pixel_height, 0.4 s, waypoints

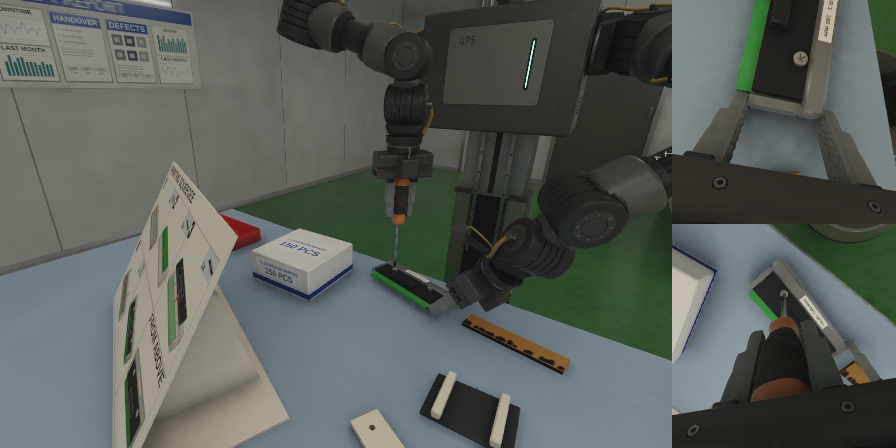R 132 231 675, 0 100 0, 99 0 16, 29. L 214 374 551, -35 79 50, 82 0 57, 58. Base. Camera 392, 0 36 93, 100 0 0

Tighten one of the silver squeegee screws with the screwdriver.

R397208163500401500471 L447302017500500500490 B500500500
